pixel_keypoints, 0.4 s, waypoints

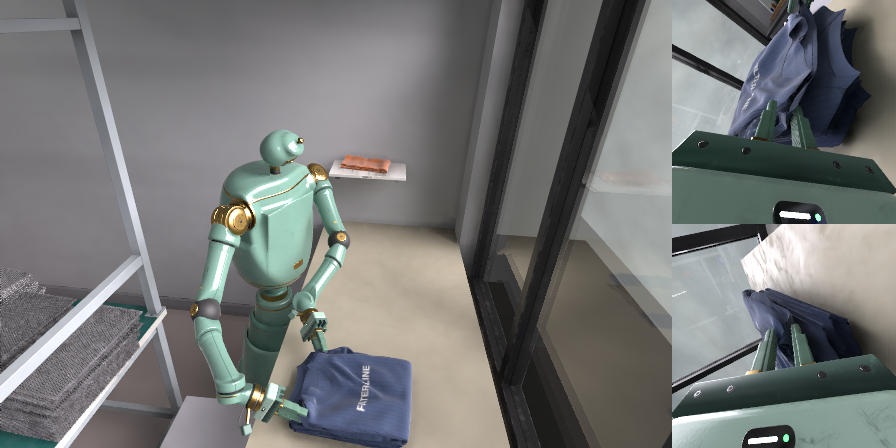R -98 532 1111, 89 42 16, -44 75 49, 21. L -46 423 1330, 34 66 -68, -47 74 49, 21. Base. Camera 1877, 1 -88 -47

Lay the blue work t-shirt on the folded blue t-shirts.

R408753497451769495444783499 L471627526478676530484663526 B500500500
